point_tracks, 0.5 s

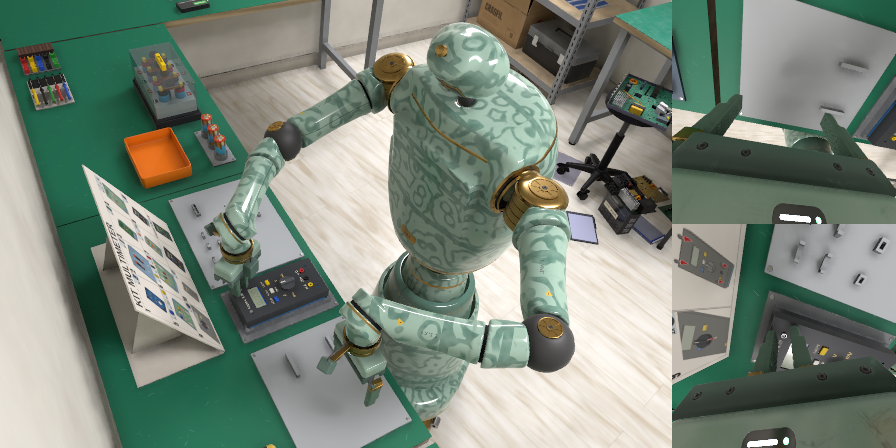R -221 144 1329, -8 67 73, 48 -62 62, 19. L 36 294 1131, -8 67 74, -48 -67 56, 110. Base. Camera 1953, 8 -67 -73
0: (236.4, 252.6, 1.241)
1: (233.8, 291.7, 1.317)
2: (243.7, 280.1, 1.341)
10: (359.8, 341.3, 1.043)
11: (337.2, 346.9, 1.168)
12: (370.3, 401.4, 1.095)
base: (0.000, 0.000, 0.000)

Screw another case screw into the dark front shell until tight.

0: (236.4, 252.4, 1.240)
1: (242.5, 291.7, 1.318)
2: (235.4, 279.6, 1.339)
10: (360.0, 341.2, 1.043)
11: (337.3, 346.9, 1.168)
12: (370.3, 401.4, 1.095)
